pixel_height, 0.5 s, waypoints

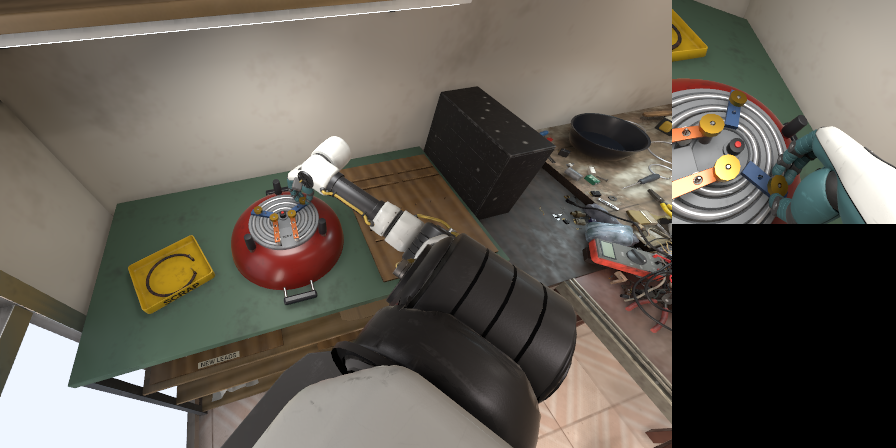R -100 601 581, 1 100 -1, -78 1 62, 16, tips 14 31 124, 24 63 126, 6 62 125, -10 41 57, -22 41 51. Base. Head -51 51. Camera 732, 0 78 63, 100 0 0

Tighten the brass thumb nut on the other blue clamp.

R302198131500620500485t504511497i499493498m500495498r499501499l500500500 B500500500
